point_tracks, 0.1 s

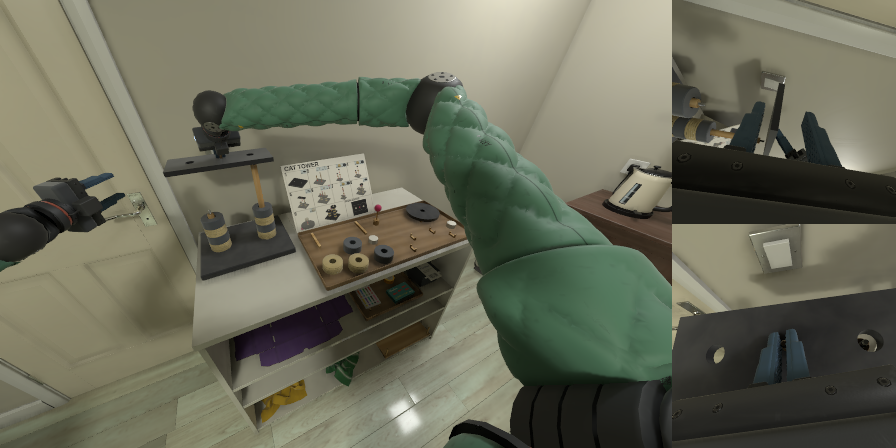R -372 -226 718, -40 19 90, 84 -30 44, 7. L -566 -94 565, 6 -57 82, 1 -82 -57, 44. Base. Head -22 34. Camera 1467, 1 -82 -57
0: (216.4, 131.8, 0.611)
1: (214.5, 153.2, 0.712)
2: (223.6, 151.9, 0.725)
10: (59.9, 210.6, 0.466)
11: (103.4, 173.9, 0.547)
12: (117.6, 197.0, 0.583)
base: (0.000, 0.000, 0.000)
head: (-0.388, 0.595)

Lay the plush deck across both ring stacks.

0: (217.5, 133.1, 0.614)
1: (216.6, 154.0, 0.717)
2: (223.4, 153.0, 0.727)
10: (59.8, 210.5, 0.466)
11: (103.4, 173.8, 0.547)
12: (117.5, 197.0, 0.583)
head: (-0.386, 0.595)
